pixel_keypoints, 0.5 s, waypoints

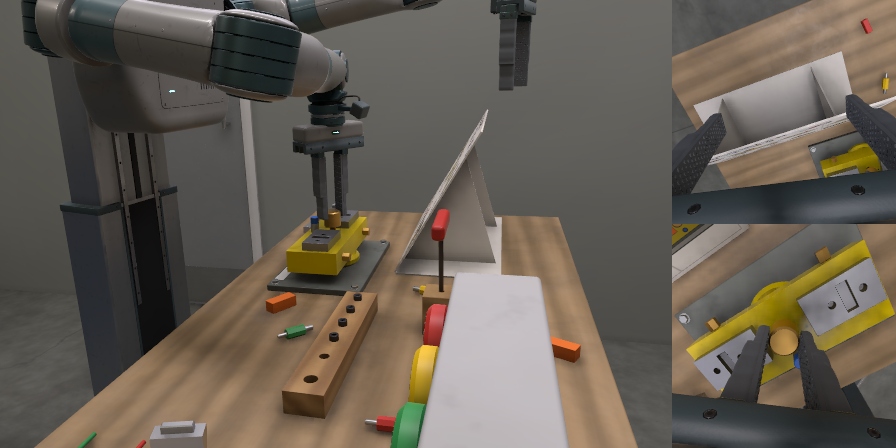R -8 -25 1088, 4 96 28, -82 19 -54, 31. L 331 -264 1056, 4 96 27, -46 26 -85, 128. Base. Camera 387, -4 -96 -27

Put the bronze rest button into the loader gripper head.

R492397504504485501486492506 L679185500667290500683284500 B500500500
